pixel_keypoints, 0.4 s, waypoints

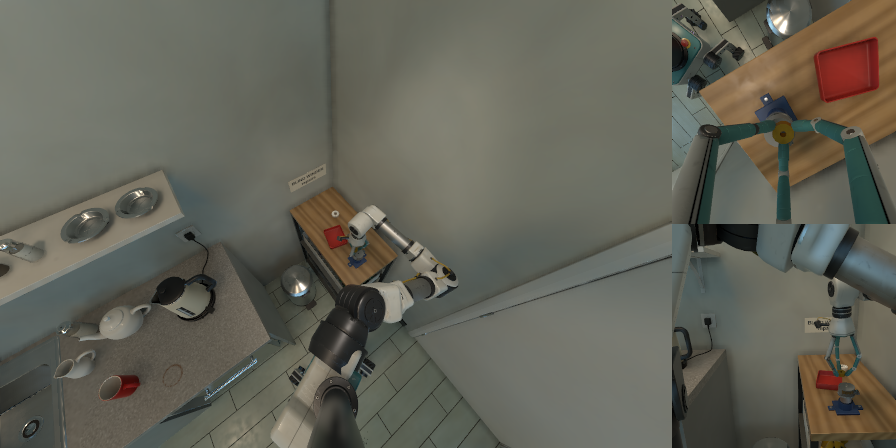R 97 131 1159, 1 44 90, 39 -83 40, 24, tips 0 -19 199, 15 9 199, -17 9 200. Base. Camera 1198, 0 -52 -85

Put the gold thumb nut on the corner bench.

R502533517499543526504540515t500511497i487491495m515491494 B500500500
